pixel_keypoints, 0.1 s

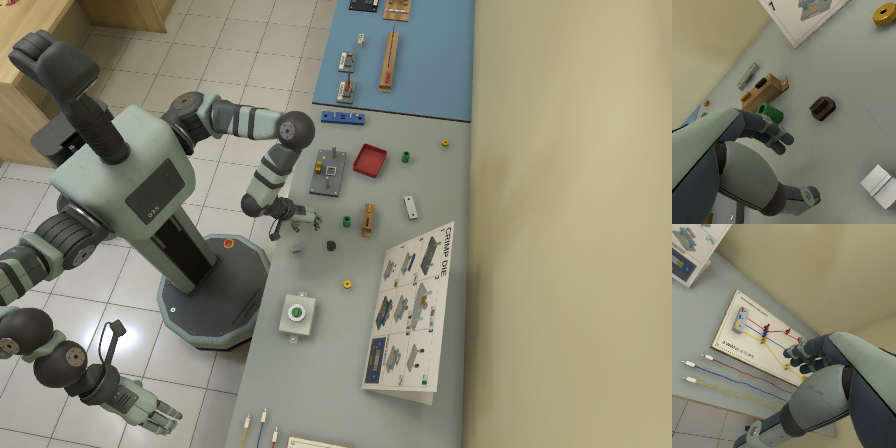R -335 334 793, 1 45 89, 83 49 -26, 81, tips 13 -10 103, 18 89 104, 3 90 105, -11 90 102. L -91 12 1321, 1 45 89, -98 19 -9, 46, tips 13 -10 105, 20 -69 105, 6 -68 105, -8 -34 55. Base. Camera 1241, -1 -45 -89

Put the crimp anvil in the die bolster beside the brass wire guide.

R293757500 L458495493450525493473516495t500500500i500500500m500500500r500500500 B500500500
